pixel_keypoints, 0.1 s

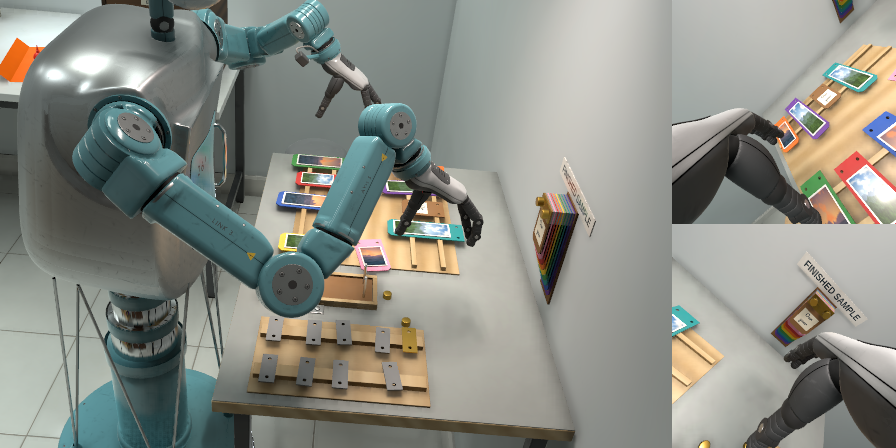R 167 14 1166, -7 82 56, 100 9 0, 96, tips 15 -12 123, 21 106 124, 4 106 125. L 23 -237 1527, -12 82 56, -99 -12 -2, 96, tips 15 12 123, 21 -106 124, 4 -106 125. Base. Camera 808, 7 -82 -56

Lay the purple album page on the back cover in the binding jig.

R603427491561522483624519499t500507501i500493501m500493500 L521266499490335505538350494t500493501i500507501m500507500
